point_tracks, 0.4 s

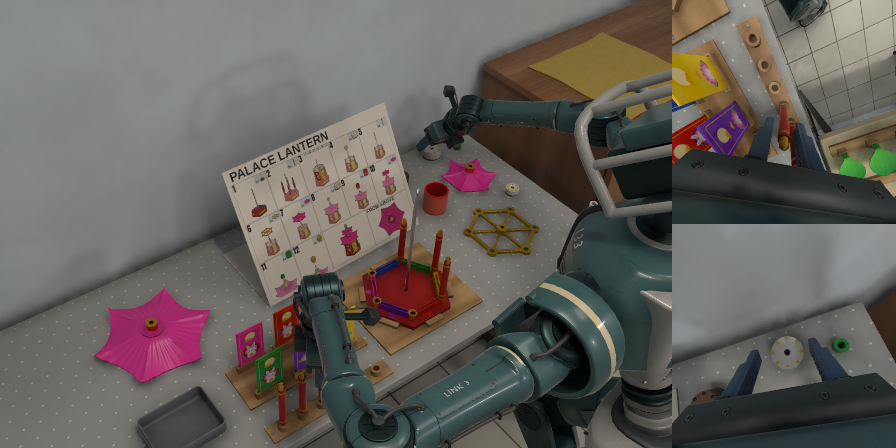R 250 -210 1897, -30 25 92, 88 -31 37, 66. L -25 262 1298, -1 73 68, -2 68 -73, 29. Base. Camera 1175, 2 -73 -68
0: (453.0, 124.3, 1.786)
1: (418.2, 146.1, 1.881)
2: (445.9, 136.9, 1.913)
10: (320.5, 328.2, 1.217)
11: (320.3, 383.1, 1.281)
12: (321.2, 360.3, 1.316)
base: (0.000, 0.000, 0.000)

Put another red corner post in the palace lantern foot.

0: (453.0, 124.4, 1.786)
1: (418.2, 146.2, 1.881)
2: (445.9, 137.0, 1.913)
10: (320.7, 328.1, 1.217)
11: (320.7, 376.2, 1.291)
12: (321.0, 366.8, 1.306)
